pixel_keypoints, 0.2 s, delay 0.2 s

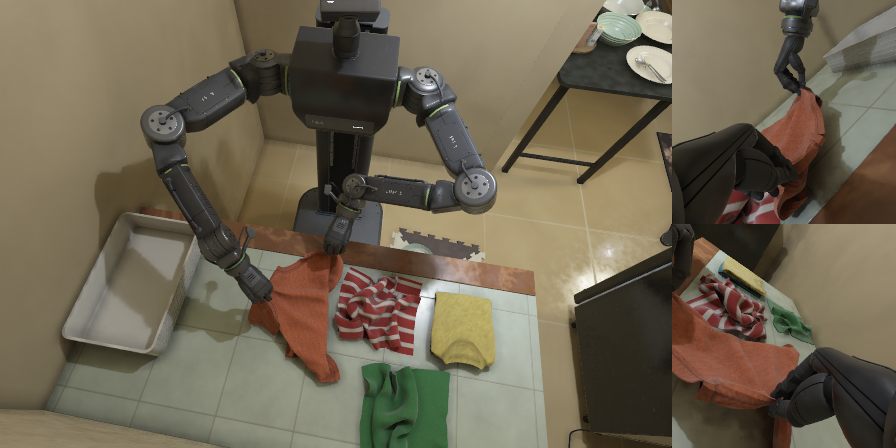R -182 179 970, 7 51 86, 73 56 -39, 0, tips 13 31 105, 19 42 106, 3 42 105, -10 38 102, -24 40 92. L -23 71 1052, -21 62 76, 34 -68 65, 0, tips 12 -43 103, 18 -39 104, 3 -42 107, -11 -38 103, -24 -40 92. Base. Camera 1909, 2 -46 -89

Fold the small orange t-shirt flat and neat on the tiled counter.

R408556465420583468425591465t507542472i495474485m502488493r500501500l500500500 L500490445491528450490535449t507465475i497521487m502517490l500500500 B500500500
